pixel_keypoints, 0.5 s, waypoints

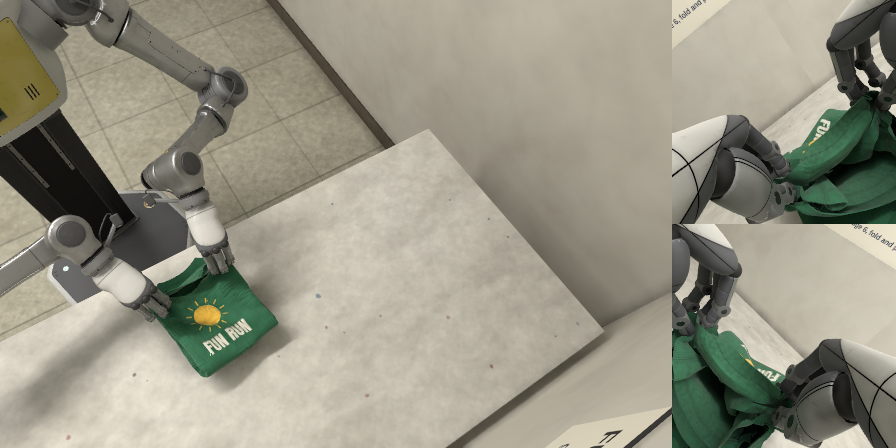R -385 177 1042, 18 59 78, 78 40 -48, 0, tips 19 50 132, 28 62 136, 8 64 137, -11 54 132. L -271 91 1092, 9 65 75, -48 -63 61, 0, tips 19 -51 131, 25 -64 136, 7 -62 137, -11 -54 132. Base. Camera 1165, 3 -46 -89

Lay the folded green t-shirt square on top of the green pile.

R293575510t504532481i492475488m498483492r500500500 L363505510377552509380560509t504470482i496525488m499515493r500500500 B500500500
